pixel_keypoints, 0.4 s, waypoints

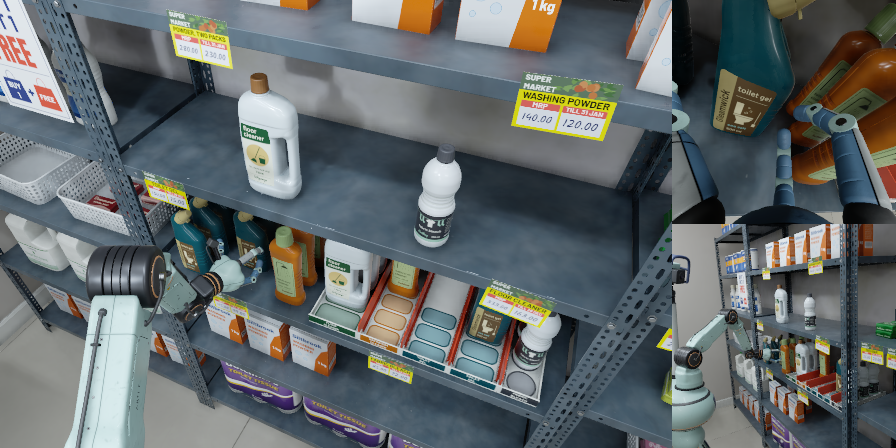R -217 87 1307, 54 -37 76, 83 38 -40, 88, tips 0 -114 126, 18 11 147, -18 10 147. Base. Camera 1071, 0 -72 -69

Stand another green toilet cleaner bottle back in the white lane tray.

R400559523414519522447544521t500500499i500500500m500500500
